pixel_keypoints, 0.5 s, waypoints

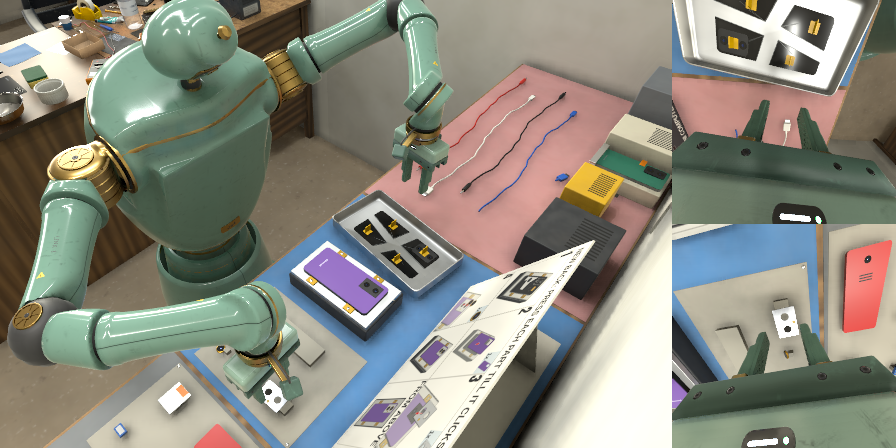R -107 260 761, 2 68 74, -64 58 -51, 44. L 172 -93 1014, 1 68 73, -63 -56 53, 40. Base. Camera 790, -1 -68 -73

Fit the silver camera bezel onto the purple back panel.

R426696523448726519421769519 L584368500568425500587446500
